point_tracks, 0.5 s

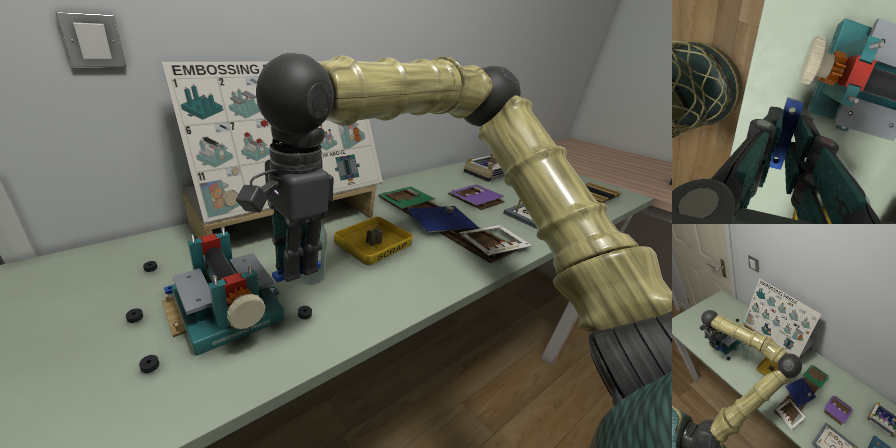R -57 54 503, -5 87 49, -54 -43 72, 15. Base. Camera 458, 5 -87 -49
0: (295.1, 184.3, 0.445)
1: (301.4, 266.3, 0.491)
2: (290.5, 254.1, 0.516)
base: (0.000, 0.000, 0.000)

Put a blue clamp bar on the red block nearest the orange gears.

0: (220.3, 170.7, 0.444)
1: (233.2, 253.1, 0.492)
2: (226.8, 243.4, 0.513)
